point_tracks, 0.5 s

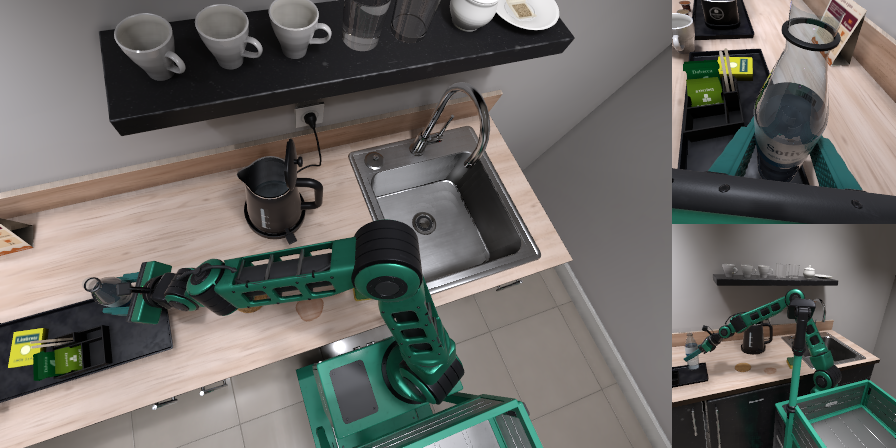R -528 171 825, -85 15 50, 6 -92 38, 61. Camera 970, 10 -37 -92
0: (143.2, 292.1, 0.765)
1: (109.1, 311.7, 0.810)
2: (119.2, 277.9, 0.840)

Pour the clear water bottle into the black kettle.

0: (135.8, 288.5, 0.730)
1: (101.1, 307.8, 0.776)
2: (111.1, 275.5, 0.804)
